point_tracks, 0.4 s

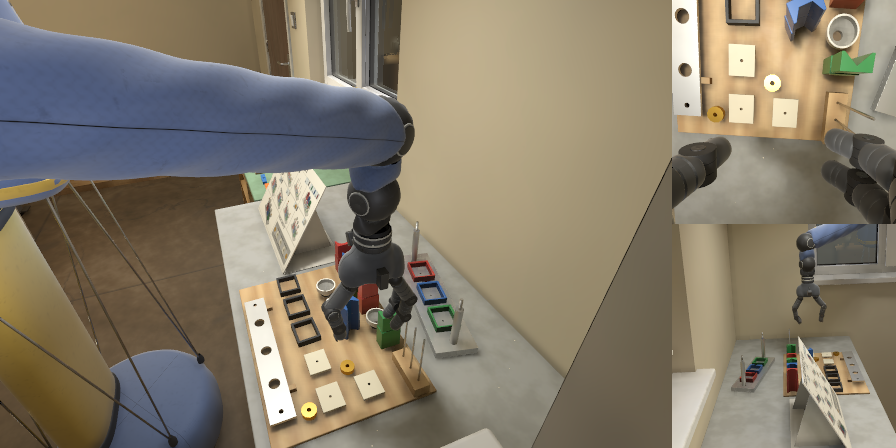R 62 178 681, 3 84 54, 94 -21 27, 81, tips 0 -58 177, 15 45 178, -15 45 178. Base. Camera 1471, -4 -84 -54
0: (370.3, 270.1, 0.616)
1: (342.9, 328.4, 0.667)
2: (393.5, 313.2, 0.694)
3: (0.000, -0.058, 0.177)
4: (0.015, 0.045, 0.178)
5: (-0.015, 0.045, 0.178)
base: (0.000, 0.000, 0.000)

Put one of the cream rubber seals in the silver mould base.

0: (369.7, 300.5, 0.653)
1: (349.6, 351.7, 0.707)
2: (386.7, 339.8, 0.728)
3: (0.000, -0.040, 0.177)
4: (0.015, 0.039, 0.178)
5: (-0.015, 0.039, 0.178)
